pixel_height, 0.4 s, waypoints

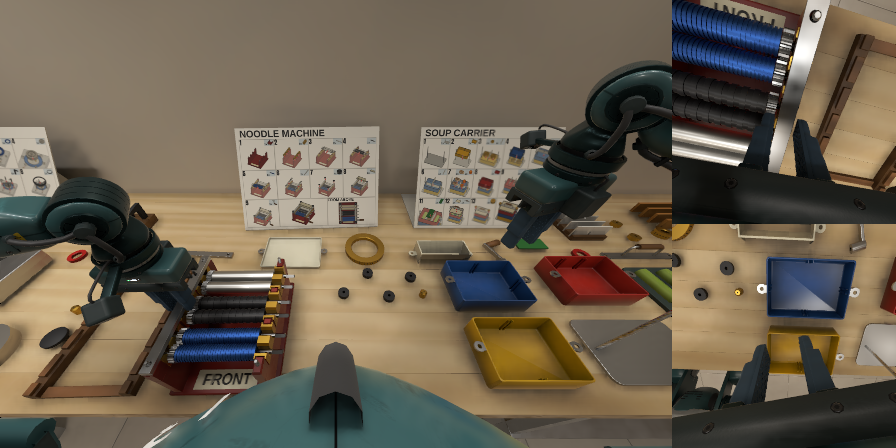R 309 268 264, -1 100 -1, 96 1 26, 32. L -276 367 201, 1 100 1, -100 1 -3, 22. Base. Head 0 42. Camera 492, 0 67 74, 100 0 0

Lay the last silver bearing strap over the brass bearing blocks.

R519236224 L178300128500499500507 B500500500
